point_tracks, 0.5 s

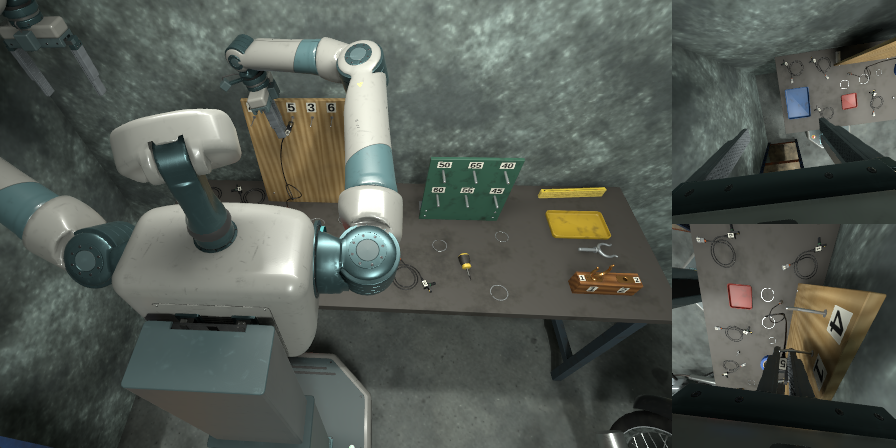R -166 -282 1170, 27 58 77, 6 -81 59, 14. L -652 -335 955, 5 60 80, 100 2 -7, 128. Base. Camera 1131, -5 -60 -80
0: (264.4, 97.9, 1.078)
1: (279.9, 134.3, 1.160)
2: (281.5, 126.8, 1.180)
10: (41.1, 41.0, 0.859)
11: (101.1, 88.2, 0.949)
12: (44.8, 88.6, 0.960)
base: (0.000, 0.000, 0.000)

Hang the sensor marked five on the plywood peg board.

0: (261.2, 93.1, 1.059)
1: (276.8, 132.1, 1.137)
2: (279.2, 121.3, 1.165)
10: (76.0, 59.3, 0.923)
11: (111.4, 106.3, 1.004)
12: (89.7, 100.5, 1.025)
